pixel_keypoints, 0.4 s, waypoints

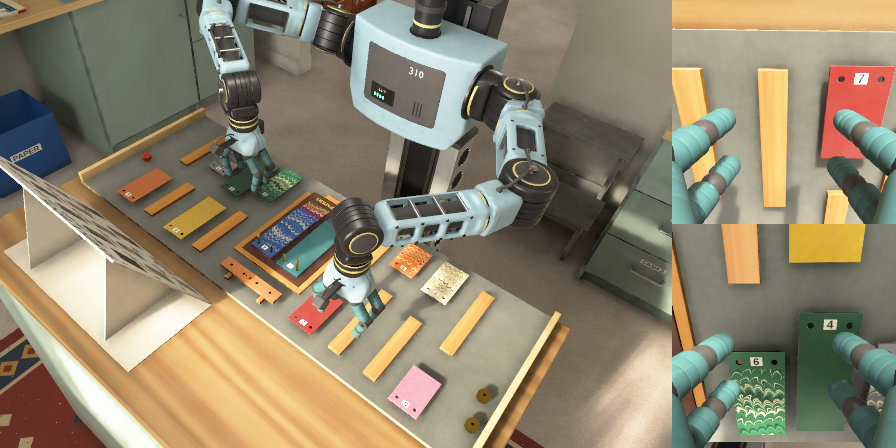R -201 -111 1189, -6 71 70, -78 -47 41, 63, tips 19 -40 131, 19 40 131, -19 39 131, -19 -40 131. L 17 158 939, -6 69 72, -78 -48 40, 63, tips 19 40 131, 19 -39 131, -19 -39 131, -19 39 131. Base. Camera 862, 6 -70 -71

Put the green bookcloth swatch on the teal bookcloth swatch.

R402356536418432534392407535t500501500i500500500m500500500r500500500 L514567500490610501528651499t500500500i500500500m500500500r500500500 B500500500
